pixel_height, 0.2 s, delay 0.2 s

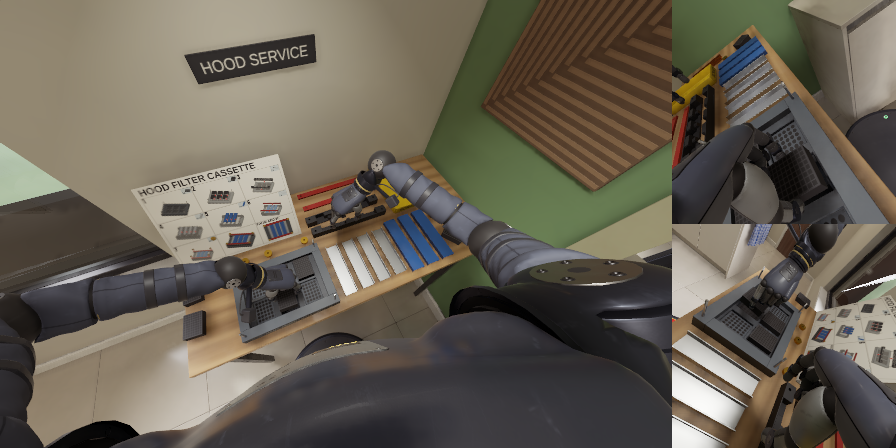R 29 610 389, 0 100 0, -93 0 -38, 42, tips 15 8 124, 15 86 125, 6 44 74, -10 40 66, -22 39 60. L -152 692 177, -7 99 -12, -92 -11 -38, 33, tips 14 -14 124, 16 -78 125, 6 -45 63, -10 -43 56, -22 -42 50. Base. Head -18 58. Camera 748, 0 85 53, 100 0 0

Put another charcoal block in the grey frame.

R344221138500500500499t500500499i500500500m500500500r500501499l500500500 L286295040500500500485t501485498i501515498m500500500r500501500l501500501 B500500500 E499500
